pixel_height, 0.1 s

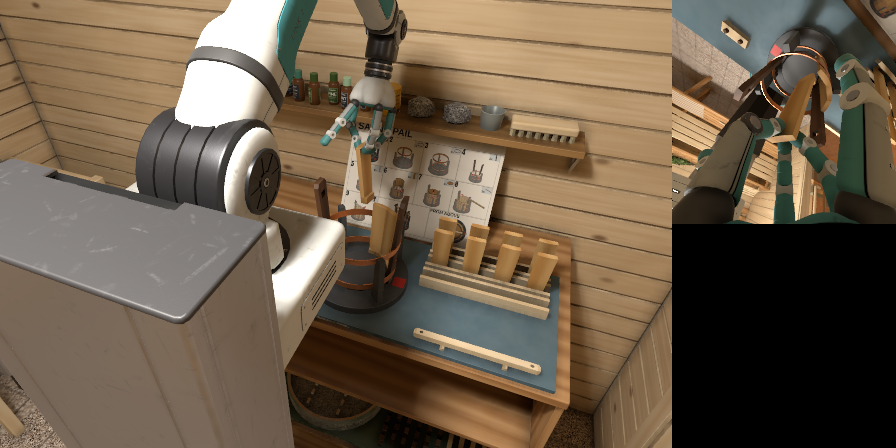R 59 474 904, -18 92 -35, 77 -9 -63, 7, tips 0 -12 146, 89 -29 145, 6 10 146, -6 10 146, -100 -33 140. Base. Camera 819, -1 61 79, 100 1 0

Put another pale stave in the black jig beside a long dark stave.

R344146342497521503508t500528478i500500500m486479482r514476480l500500500 B500500500
